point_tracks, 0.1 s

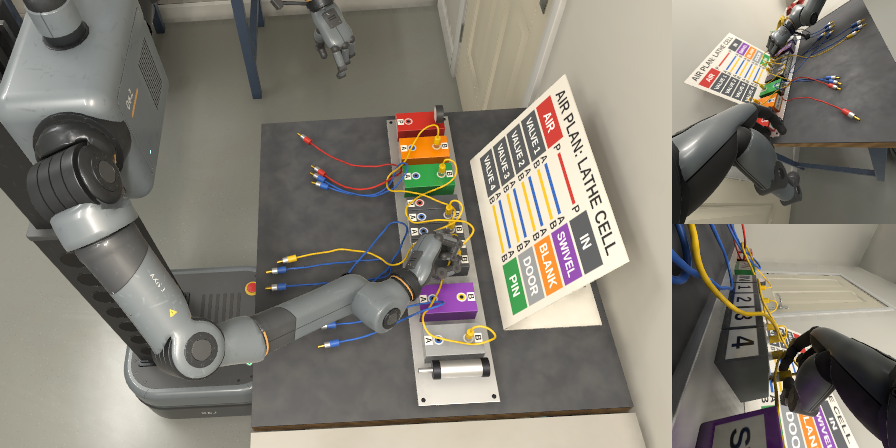R 245 59 1212, 89 5 45, 4 -100 3, 0, tips 10 37 107, 25 56 111, 6 44 66, -13 42 58. L -5 -377 1441, 5 53 85, -60 -66 45, 39, tips 17 -8 116, 27 -84 117, 6 -44 75, -13 -40 66. Base. Camera 1137, -5 -54 -84
0: (407.8, 250.9, 1.158)
1: (458.1, 257.5, 1.212)
2: (458.4, 247.4, 1.213)
3: (0.010, 0.037, 0.107)
4: (0.025, 0.056, 0.111)
5: (0.006, 0.044, 0.066)
6: (-0.013, 0.042, 0.058)
10: (329.7, 23.0, 1.339)
11: (325.4, 57.0, 1.454)
12: (340.3, 70.8, 1.428)
13: (0.017, -0.008, 0.116)
14: (0.027, -0.084, 0.117)
15: (0.006, -0.044, 0.075)
16: (-0.013, -0.040, 0.066)
base: (0.000, 0.000, 0.000)

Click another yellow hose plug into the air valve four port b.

0: (407.4, 252.1, 1.162)
1: (457.2, 261.9, 1.216)
2: (457.7, 246.5, 1.217)
3: (0.016, 0.026, 0.108)
4: (0.026, 0.067, 0.109)
5: (0.006, 0.043, 0.074)
6: (-0.013, 0.040, 0.065)
10: (330.1, 23.1, 1.339)
11: (325.7, 57.0, 1.454)
12: (340.8, 70.9, 1.427)
14: (0.027, -0.085, 0.117)
base: (0.000, 0.000, -0.001)
